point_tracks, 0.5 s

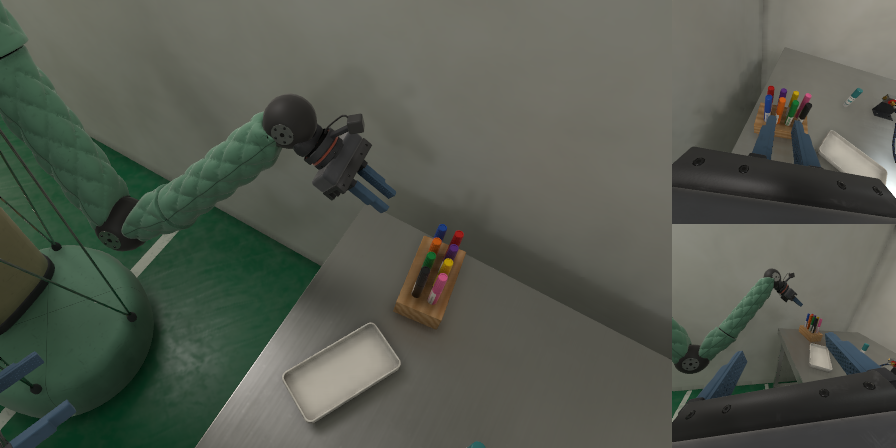R -384 215 723, 71 -55 45, 68 36 -64, 110. L 83 -44 941, 76 59 28, -43 77 -47, 23. Camera 990, 4 -52 -85
0: (-46.5, 451.1, 0.669)
1: (29.8, 359.4, 0.764)
2: (63.7, 413.3, 0.682)
10: (330.3, 154.4, 0.908)
11: (378.3, 207.1, 0.931)
12: (387.8, 188.6, 0.952)

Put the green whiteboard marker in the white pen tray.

0: (-46.6, 451.1, 0.669)
1: (29.8, 359.5, 0.764)
2: (63.6, 413.3, 0.682)
10: (354.8, 190.1, 0.894)
11: (401.9, 242.4, 0.921)
12: (410.4, 222.8, 0.942)
